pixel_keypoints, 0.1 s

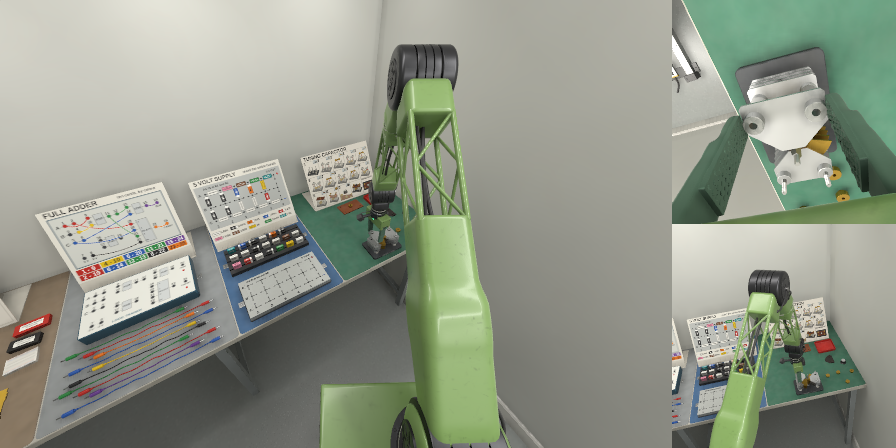R 177 50 1128, 1 71 70, -48 -61 63, 68. Base. Head -1 44. Camera 919, 0 -72 -69

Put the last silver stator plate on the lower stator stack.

R541488505543524508533509500 B500500500 E499500
